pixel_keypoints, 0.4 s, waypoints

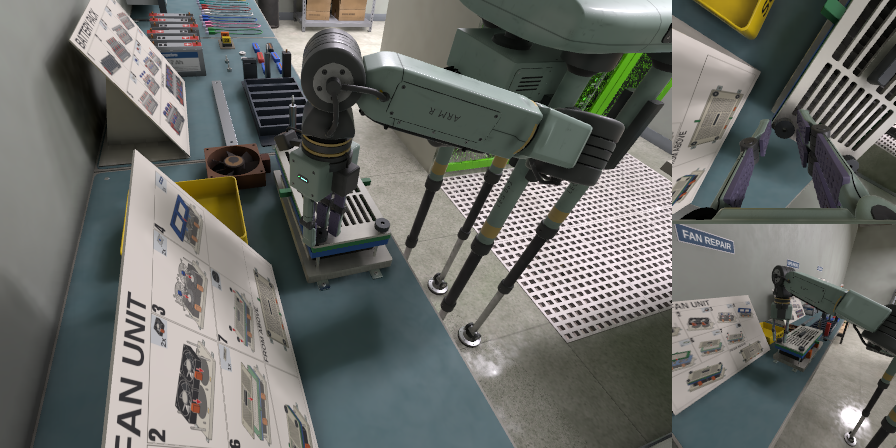R -26 7 558, -9 71 70, 63 -50 59, 32. Base. Camera 513, 9 -71 -70

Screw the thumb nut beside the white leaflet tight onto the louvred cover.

R488411500487523497478489503 B500500500
